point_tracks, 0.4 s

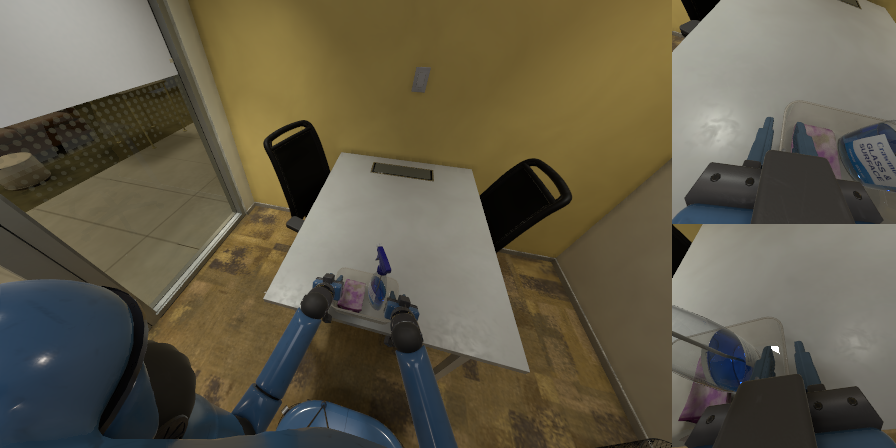R 216 258 786, 16 -13 98, 96 25 -13, 30. L -1 205 840, 26 -11 96, 96 13 -25, 30. Camera 813, 0 -71 -71
0: (400.9, 314.9, 0.669)
1: (389.5, 294.5, 0.789)
2: (403.8, 298.7, 0.783)
10: (324.8, 290.3, 0.725)
11: (341.1, 278.8, 0.834)
12: (328.3, 276.3, 0.846)

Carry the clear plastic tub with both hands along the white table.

0: (399.4, 316.0, 0.684)
1: (389.5, 296.2, 0.804)
2: (401.3, 299.7, 0.799)
10: (325.8, 292.3, 0.740)
11: (339.9, 280.4, 0.851)
12: (330.7, 278.6, 0.860)
